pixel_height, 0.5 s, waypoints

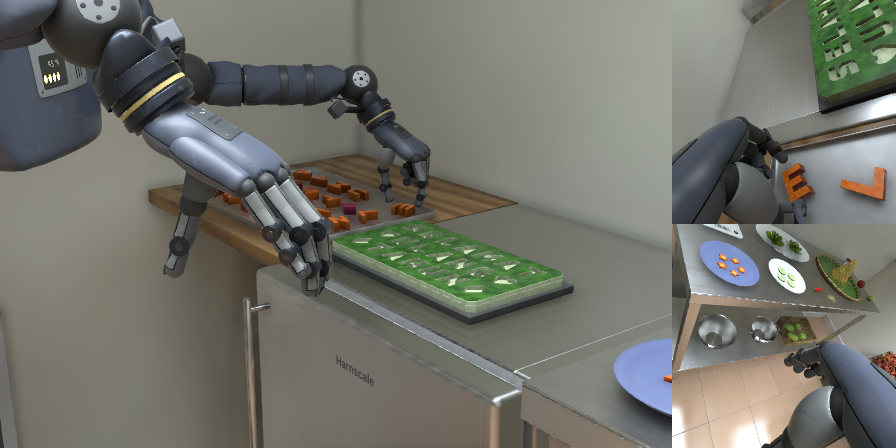R -76 259 713, 0 100 0, 98 0 -21, 96, tips 15 -12 123, 21 106 124, 4 106 125, -13 107 122, -28 104 102. L 115 475 1666, 0 100 0, -84 0 54, 28, tips 15 -17 124, 16 -76 125, 6 -44 74, -10 -40 66, -21 -39 60. Base. Camera 510, 0 30 95, 100 2 0

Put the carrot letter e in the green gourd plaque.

R244266252 L403202026500500500501t500500500i500500500m500500501r501500500l500500500 B500500500
